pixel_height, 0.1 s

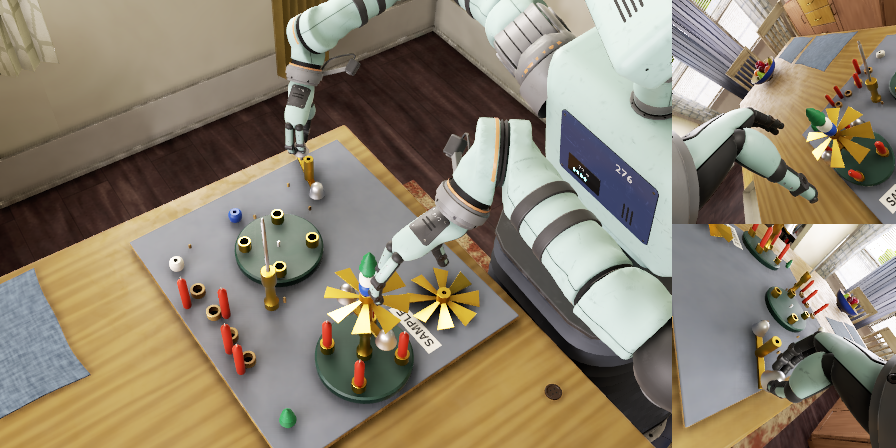R -66 992 1033, 0 100 0, -36 0 -93, 14, tips 12 24 104, 20 49 104, 6 53 106. L 90 776 572, 0 100 0, 87 0 49, 81, tips 13 10 103, 18 -89 104, 3 -90 105. Camera 1049, 0 76 65, 100 0 0

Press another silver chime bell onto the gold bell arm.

R301143057499513506486t501515495i499497499m499488494 L409275273
